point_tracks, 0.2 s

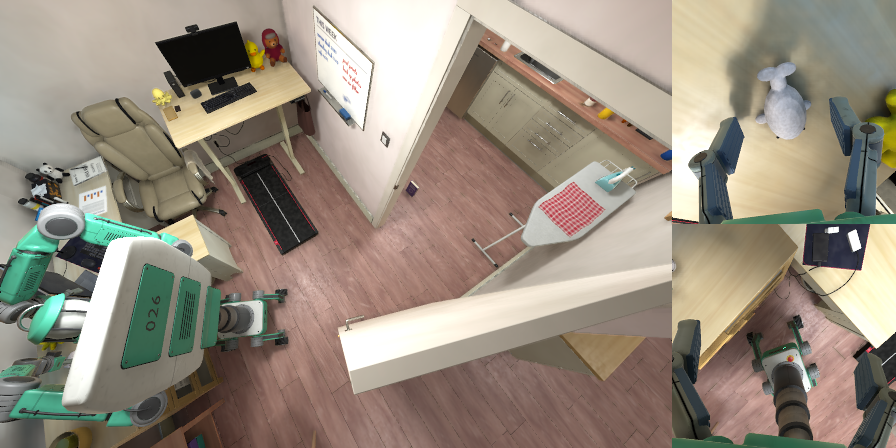R -1136 345 946, -23 28 93, 44 -83 36, 116. L -1293 652 1087, -24 33 91, -96 -19 -19, 75. Base. Camera 2162, 0 -39 -92
0: (37.5, 306.4, 0.835)
1: (51.8, 320.3, 0.922)
2: (79.6, 289.5, 0.971)
10: (45.4, 363.4, 0.977)
11: (56.8, 356.7, 1.078)
12: (80.0, 358.2, 1.096)
base: (0.000, 0.000, 0.000)

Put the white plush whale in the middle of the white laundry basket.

0: (37.5, 306.4, 0.835)
1: (51.8, 320.4, 0.922)
2: (79.7, 289.5, 0.971)
10: (49.2, 362.4, 0.992)
11: (64.8, 356.2, 1.096)
12: (78.0, 357.1, 1.107)
